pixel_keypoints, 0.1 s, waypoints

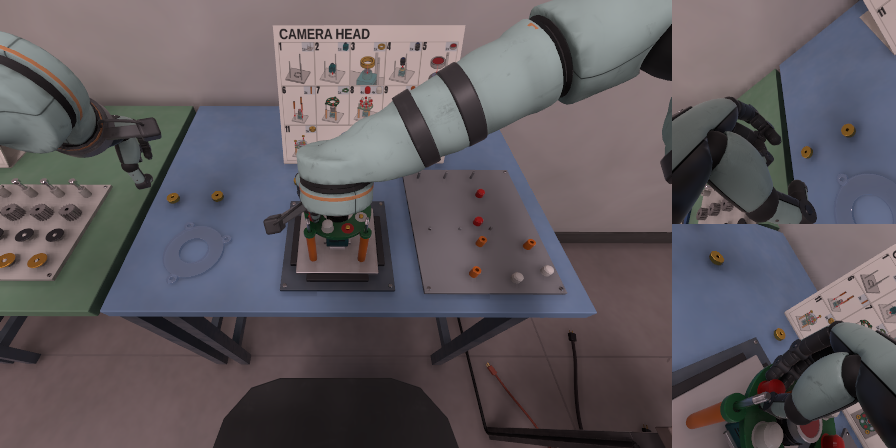R -40 -21 485, 2 57 82, -33 -77 54, 11, tips 13 27 105, 20 49 105, 6 52 105. L -284 -82 431, 0 58 82, 35 77 -54, 25, tips 13 -13 91, 13 -66 91, 5 -36 63. Base. Head 0 48. Camera 508, 0 -58 -82

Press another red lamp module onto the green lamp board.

R468404505478488510475475498t500508498i499497499m500494497 L261309500315436497315404503t500500500i500500500m500500500 B500500500 E498495
